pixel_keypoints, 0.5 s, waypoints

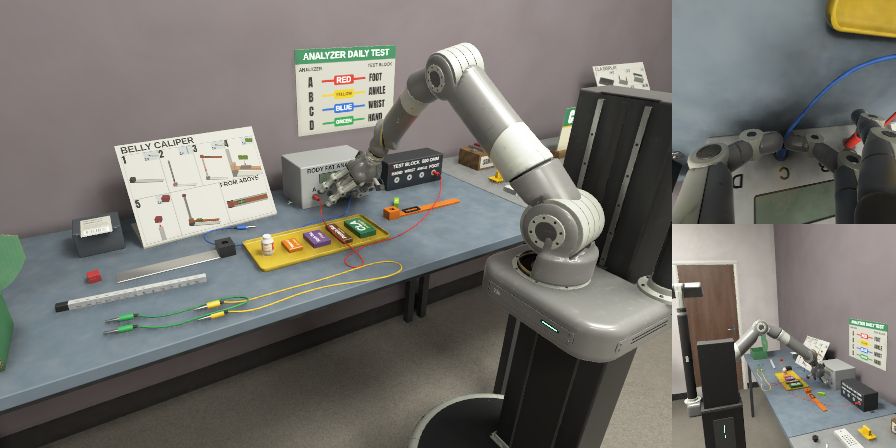R 44 -97 1515, -41 63 66, -82 5 -57, 0, tips 0 -13 158, 30 96 176, 0 10 159, -30 96 175. Base. Camera 604, -1 -90 -43

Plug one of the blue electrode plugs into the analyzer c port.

R527419499519456507504457491t500479501i500528482m500523500r500525485 B500500500
